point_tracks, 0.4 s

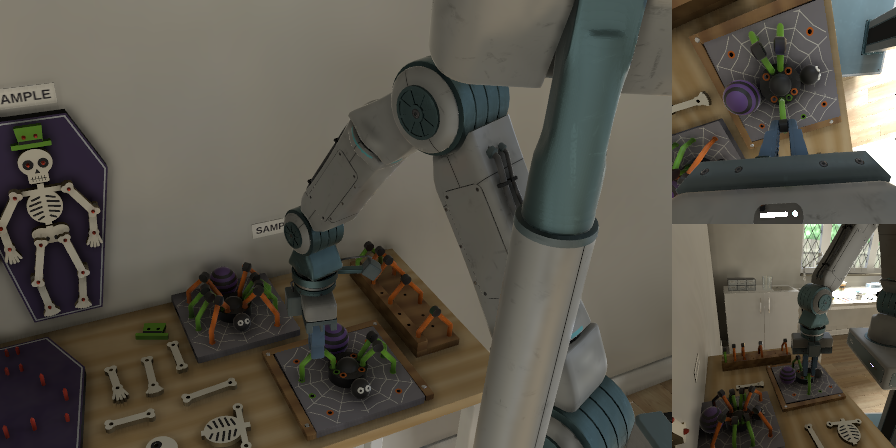R -32 196 1136, 0 86 51, 20 50 -85, 13. Base. Camera 846, 2 -85 -52
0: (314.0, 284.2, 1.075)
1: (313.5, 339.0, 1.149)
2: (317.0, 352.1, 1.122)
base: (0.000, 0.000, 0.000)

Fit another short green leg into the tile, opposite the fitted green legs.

0: (313.9, 288.6, 1.079)
1: (314.0, 345.4, 1.148)
2: (316.2, 353.4, 1.131)
